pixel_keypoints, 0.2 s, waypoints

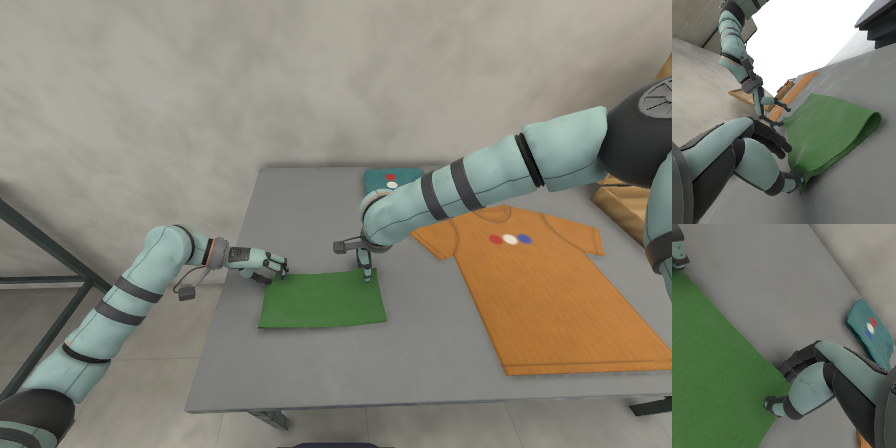R 65 108 564, 3 91 42, -8 -42 90, 30, tips 13 18 104, 17 61 105, 3 60 105. L -137 118 554, 40 59 70, -91 36 21, 29, tips 13 -18 104, 18 -60 105, 4 -61 106. Base. Head 0 35. Camera 508, 0 -69 -72

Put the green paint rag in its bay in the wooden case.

R528495506531578500525557511t500500500i500500500m500501501 L400535502427581501444572503t500500500i500499500 B500500500 E501500
